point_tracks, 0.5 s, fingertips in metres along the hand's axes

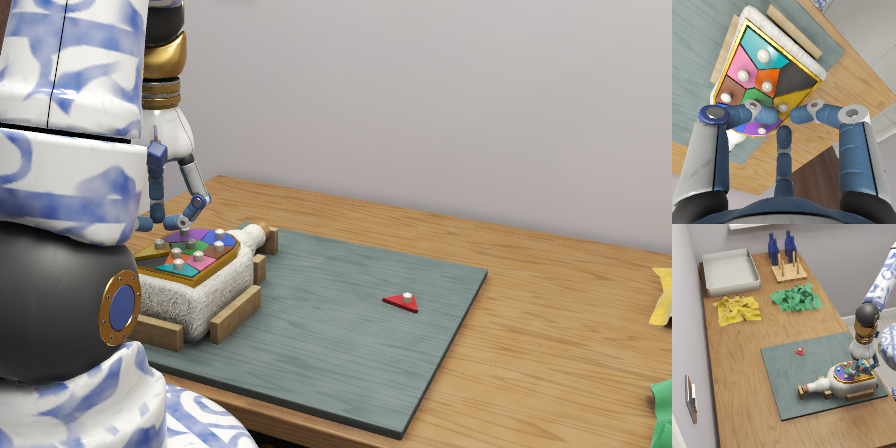R -212 4 885, -5 93 36, -96 -15 24, 16, tips 0 -16 132, 14 8 132, -14 8 132. Base. Camera 456, 5 -93 -36
0: (153.7, 128.1, 0.842)
1: (170.8, 228.7, 0.881)
2: (143.7, 224.2, 0.889)
3 thumb: (0.000, -0.016, 0.132)
4 index: (0.014, 0.008, 0.132)
5 middle: (-0.014, 0.008, 0.132)
base: (0.000, 0.000, 0.000)

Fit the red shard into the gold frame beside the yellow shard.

0: (176.3, 116.0, 0.840)
1: (193.7, 217.5, 0.879)
2: (163.9, 212.8, 0.888)
3 thumb: (0.000, -0.018, 0.132)
4 index: (0.015, 0.009, 0.132)
5 middle: (-0.015, 0.009, 0.132)
